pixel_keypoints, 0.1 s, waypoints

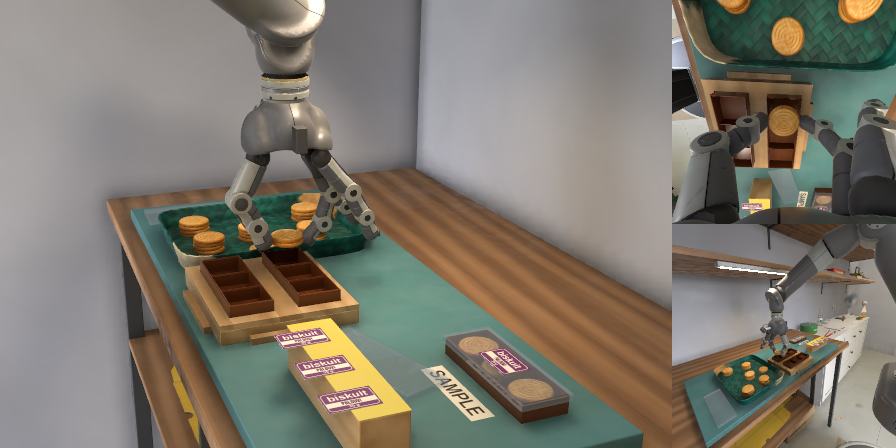R -63 10 1122, -1 95 33, 93 -11 34, 39, tips 0 -33 176, 30 109 170, 0 30 178, -30 106 170. Base. Camera 467, 0 -95 -33

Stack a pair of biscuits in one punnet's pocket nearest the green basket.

R449391503434526505466521501t500502499i500506495m500495498r500500500 B500500500
